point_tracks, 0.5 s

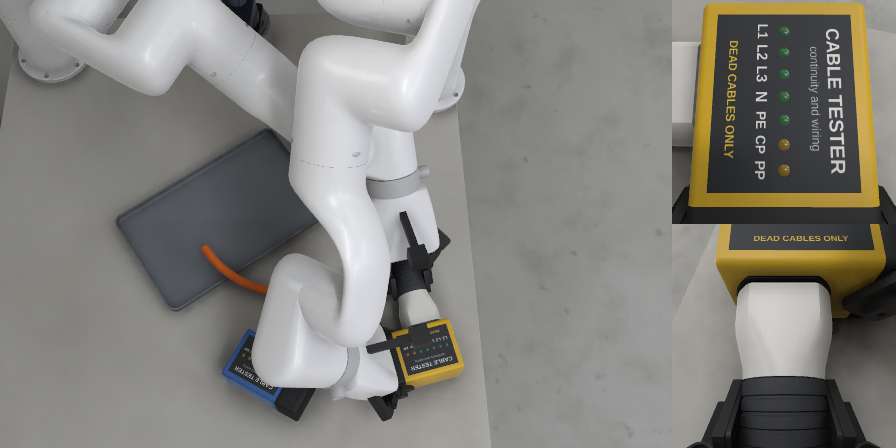R 108 83 1151, 17 89 42, -97 23 -10, 44. L 80 200 1101, 55 19 82, 26 89 -37, 75. Camera 1134, 0 -39 -92
0: (395.7, 206.2, 1.101)
1: (427.2, 273.1, 1.154)
2: (386.4, 283.4, 1.148)
10: (346.3, 358.4, 1.003)
11: (400.3, 393.9, 1.083)
12: (381.6, 330.8, 1.119)

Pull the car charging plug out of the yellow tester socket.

0: (398.8, 188.1, 1.044)
1: (428.5, 260.3, 1.096)
2: (392.1, 269.3, 1.091)
10: (346.5, 347.2, 0.945)
11: (402.5, 382.3, 1.027)
12: (384.9, 322.8, 1.059)
